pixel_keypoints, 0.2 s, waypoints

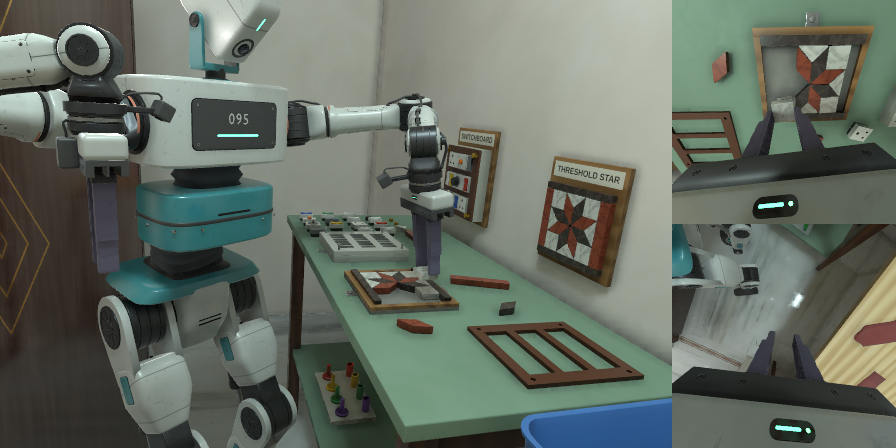R -307 45 610, -6 97 24, 56 23 -79, 33. L 193 87 963, 9 95 30, -35 -25 90, 38. Base. Camera 392, 6 -97 -25

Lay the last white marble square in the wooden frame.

R265416499266541499273558499 L564485491562561487572573496 B500500500
